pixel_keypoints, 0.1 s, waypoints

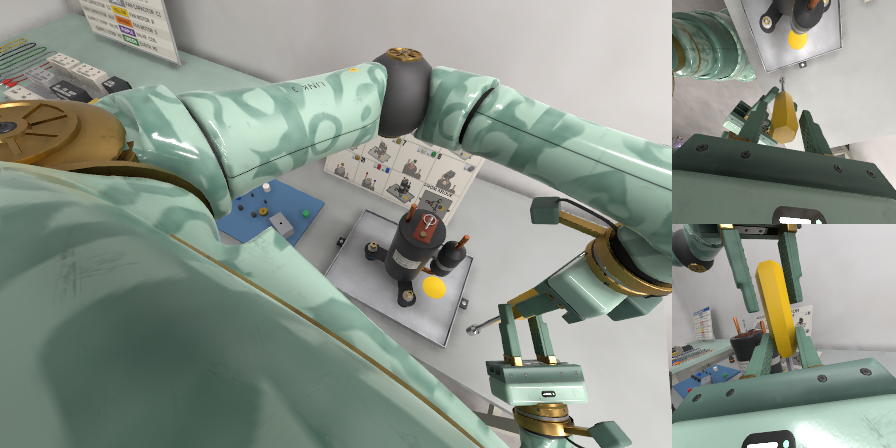R 288 137 415, -3 -96 28, 100 -3 1, 32. L 287 104 371, 1 51 86, 86 -43 25, 46. Base. Head 44 59. Camera 666, 0 -51 -86

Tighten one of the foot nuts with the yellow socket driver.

R699759499675628500687628500 L780561498717592498687627497 B500500500 E499500
